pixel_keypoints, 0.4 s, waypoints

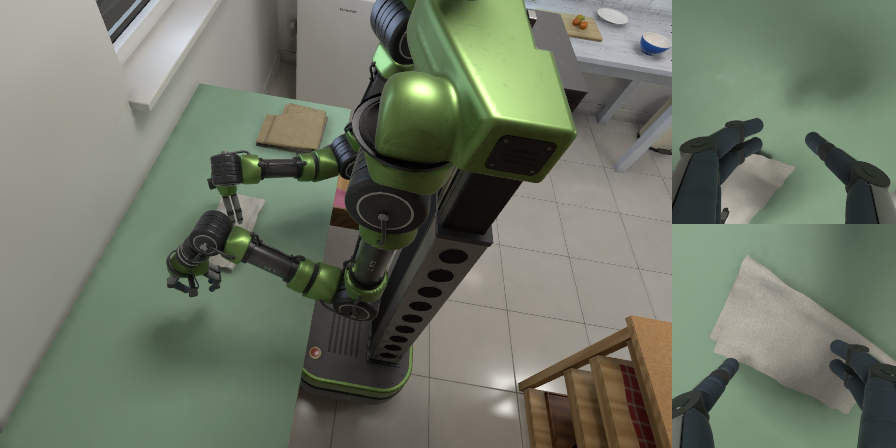R -322 -53 1209, -8 60 80, 42 74 -52, 99, tips 0 -59 146, 12 58 147, -12 57 147. L -347 157 1003, -8 56 82, -96 17 -21, 46, tips 0 32 146, 12 -31 146, -12 -31 146. Base. Camera 1190, 9 -57 -82

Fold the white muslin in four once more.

R389444490393459496396509487t500500500i500500500m500500500 L352557500347596499377587501t500500500i500500500m500500500 B500500500
